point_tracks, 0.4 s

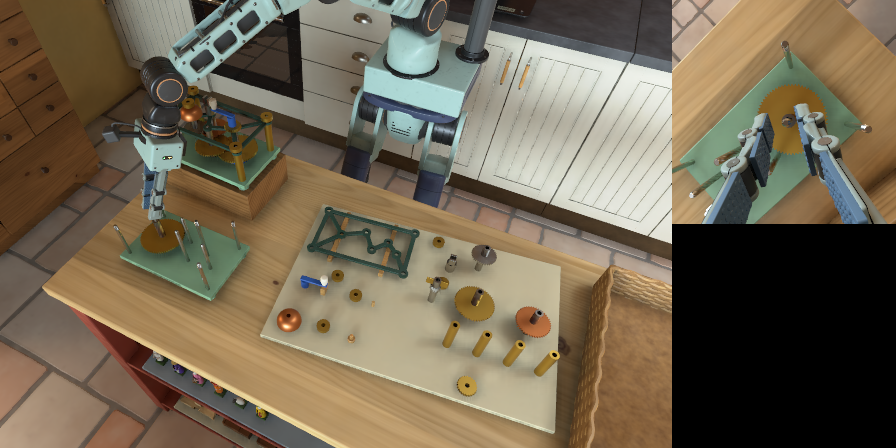R -388 -40 971, -31 75 59, -57 -64 52, 25. Base. Camera 1703, 1 -63 -77
0: (155.8, 156.7, 0.901)
1: (155.0, 210.8, 0.959)
2: (147.3, 197.6, 0.982)
base: (0.000, 0.000, 0.000)

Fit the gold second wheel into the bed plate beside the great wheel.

0: (187.9, 146.4, 0.857)
1: (189.6, 204.4, 0.917)
2: (176.9, 190.6, 0.939)
